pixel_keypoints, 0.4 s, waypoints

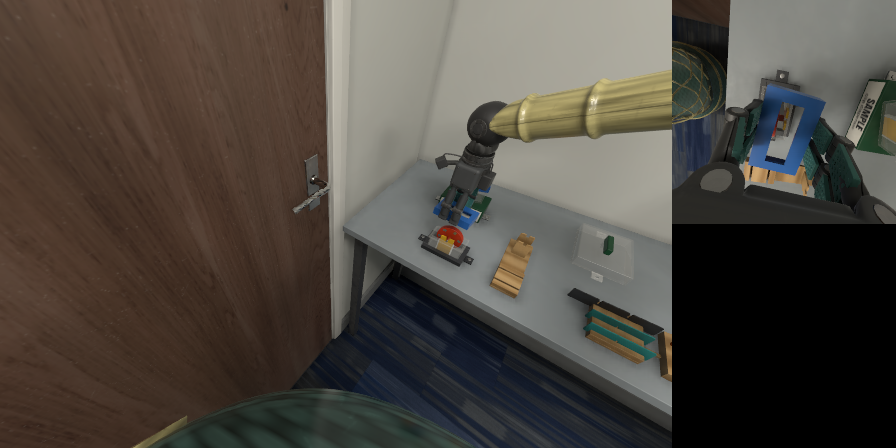R 317 -37 700, 0 73 69, 70 -49 52, 58. Camera 583, 0 -73 -68

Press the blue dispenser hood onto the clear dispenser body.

R633440508612505507621486505
